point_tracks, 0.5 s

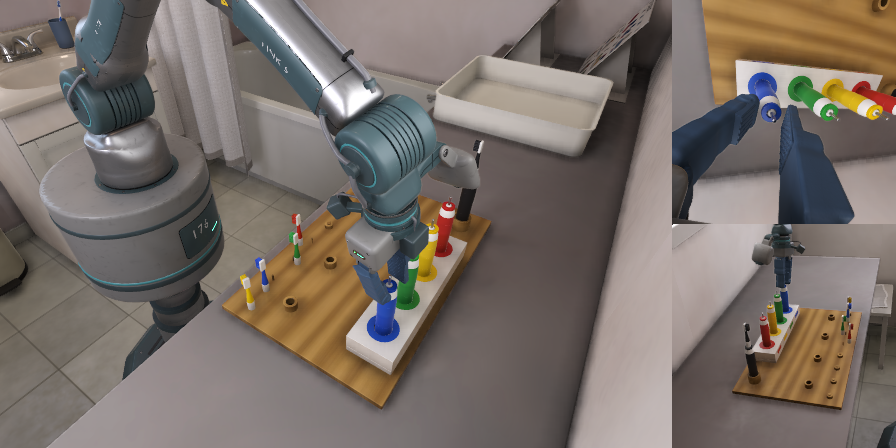R 87 74 591, 16 61 77, 68 -64 37, 29. Camera 616, 0 -76 -65
0: (390.4, 223.6, 0.499)
1: (384.0, 285.7, 0.582)
2: (405.0, 262.6, 0.601)

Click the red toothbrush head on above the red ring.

0: (362.5, 173.5, 0.525)
1: (356.8, 242.8, 0.604)
2: (376.9, 222.5, 0.626)
